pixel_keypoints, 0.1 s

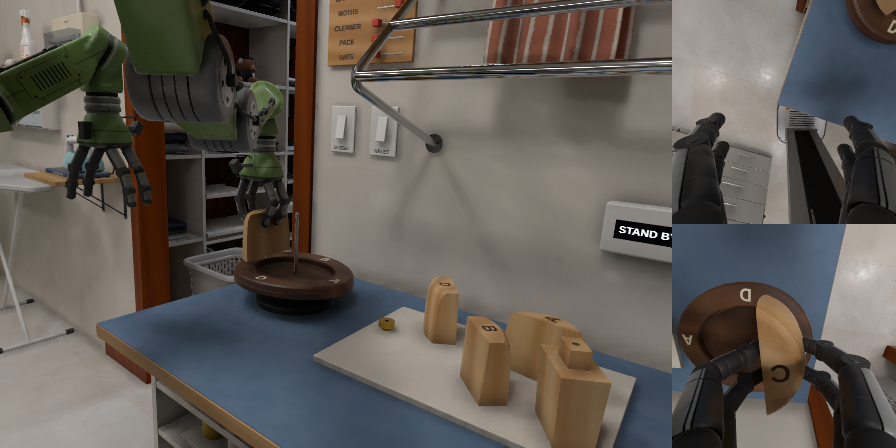R -167 -11 1071, -4 98 20, -84 -14 53, 34, tips 18 -26 146, 18 24 146, -18 26 146, -18 -26 146. L -425 -54 891, -4 98 21, 92 12 -37, 126, tips 18 74 147, 18 -74 147, -18 -74 147, -18 74 147. Base. Camera 403, 4 -98 -21

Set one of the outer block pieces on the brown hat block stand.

R434414513440495517428491512t500531486i500459478m500459479r500543478 L269358499 B500500500
